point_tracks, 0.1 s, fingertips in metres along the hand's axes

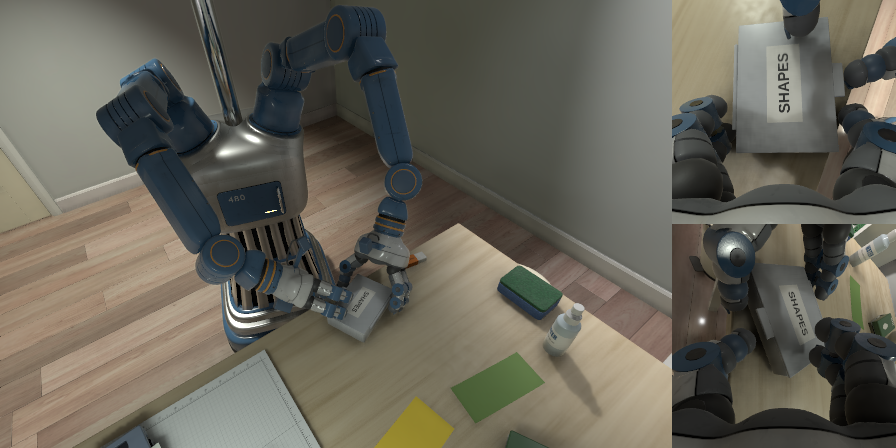R -7 139 693, 86 36 35, 36 4 -93, 50, tips 0 -37 116, 15 36 118, -15 36 118. L 68 129 722, -27 96 9, -84 -28 47, 97, tips 0 60 116, 15 -59 118, -15 -59 118. Camera 608, -6 -74 -67
0: (272.5, 277.1, 0.651)
1: (324.9, 292.7, 0.726)
2: (338.0, 301.2, 0.660)
3 thumb: (0.000, -0.037, 0.116)
4 index: (0.015, 0.036, 0.118)
5 middle: (-0.015, 0.036, 0.118)
10: (386.8, 230.4, 0.711)
11: (344.5, 278.3, 0.749)
12: (396.7, 299.9, 0.694)
13 thumb: (0.000, 0.060, 0.116)
14 index: (0.015, -0.059, 0.118)
15 middle: (-0.015, -0.059, 0.118)

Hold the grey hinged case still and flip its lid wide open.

0: (275.4, 278.2, 0.652)
1: (327.5, 293.9, 0.726)
2: (340.7, 302.3, 0.661)
10: (387.0, 230.5, 0.711)
11: (346.2, 279.0, 0.748)
12: (395.0, 299.2, 0.696)
13 thumb: (0.000, 0.054, 0.116)
14 index: (0.015, -0.054, 0.118)
15 middle: (-0.016, -0.054, 0.118)
